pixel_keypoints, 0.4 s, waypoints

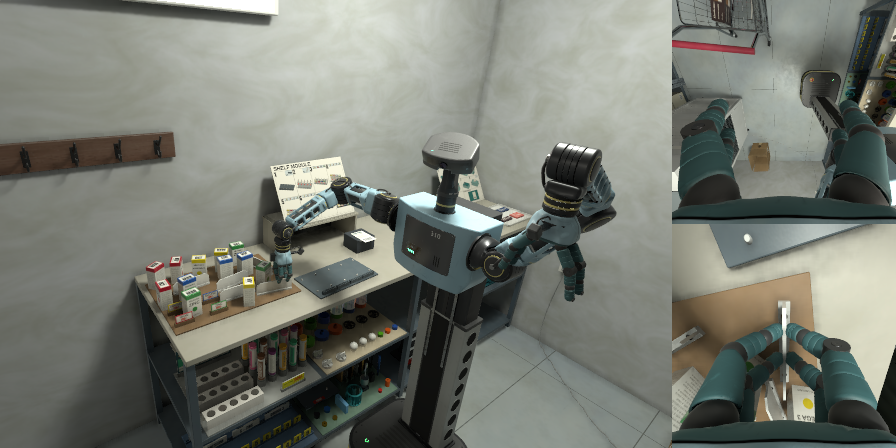R -221 224 1697, -6 91 40, 45 39 -80, 0, tips 19 -7 132, 19 8 132, -19 8 132, -19 -8 132. L 393 99 794, -6 91 41, -62 -35 70, 112, tips 19 66 131, 19 -66 131, -19 -66 131, -19 66 131. Base. Camera 969, 6 -91 -40

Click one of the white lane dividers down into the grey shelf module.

R446536497t500529479i500459464m500459464r500540465 L718490500670554500736598500
